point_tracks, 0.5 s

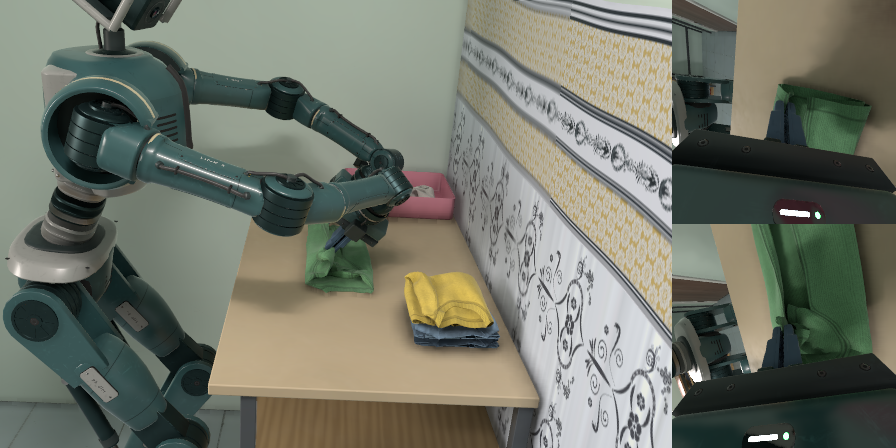R -6 45 1500, -55 56 62, 81 54 23, 3. L -25 -11 1689, -67 61 42, 73 63 25, 3. Base. Camera 646, 6 -93 -37
0: (365.2, 211.7, 1.426)
1: (327.5, 241.5, 1.497)
2: (336.4, 247.5, 1.502)
10: (359.2, 186.4, 1.638)
11: (327.8, 221.5, 1.691)
12: (320.6, 215.3, 1.686)
base: (0.000, 0.000, 0.000)

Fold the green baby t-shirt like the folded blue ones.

0: (369.4, 216.5, 1.429)
1: (332.0, 245.9, 1.501)
2: (339.6, 251.1, 1.506)
10: (365.0, 189.5, 1.641)
11: (331.7, 223.1, 1.693)
12: (325.7, 217.6, 1.688)
